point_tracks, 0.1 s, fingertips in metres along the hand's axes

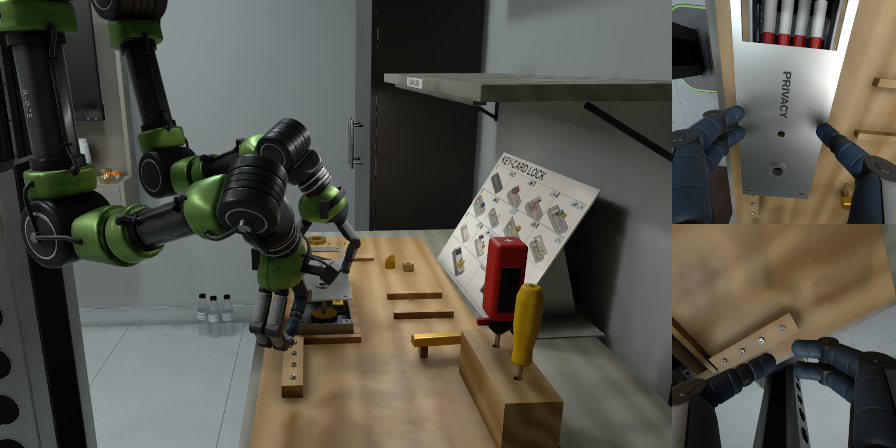R -70 163 796, 1 96 28, -38 26 -89, 14, tips 0 -16 129, 12 15 131, -12 15 131. L -25 78 1057, -2 96 27, 100 1 5, 73, tips 0 42 145, 12 -48 147, -12 -48 147. Base. Camera 465, 0 -96 -27
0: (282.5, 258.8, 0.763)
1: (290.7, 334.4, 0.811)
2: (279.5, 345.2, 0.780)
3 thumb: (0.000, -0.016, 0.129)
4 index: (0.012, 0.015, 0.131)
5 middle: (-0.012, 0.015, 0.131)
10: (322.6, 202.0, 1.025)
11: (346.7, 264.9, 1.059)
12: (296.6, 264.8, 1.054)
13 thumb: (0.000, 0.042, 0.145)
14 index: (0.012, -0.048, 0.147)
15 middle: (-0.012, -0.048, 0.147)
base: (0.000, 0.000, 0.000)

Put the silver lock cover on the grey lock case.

0: (282.2, 258.7, 0.763)
1: (290.5, 334.3, 0.811)
2: (279.2, 345.2, 0.780)
3 thumb: (0.000, -0.016, 0.130)
4 index: (0.012, 0.016, 0.131)
5 middle: (-0.012, 0.015, 0.130)
10: (323.7, 202.4, 1.024)
11: (343.8, 265.3, 1.058)
12: (301.6, 265.2, 1.054)
13 thumb: (0.000, 0.017, 0.141)
14 index: (0.012, -0.026, 0.145)
15 middle: (-0.012, -0.026, 0.145)
base: (0.000, 0.000, 0.001)
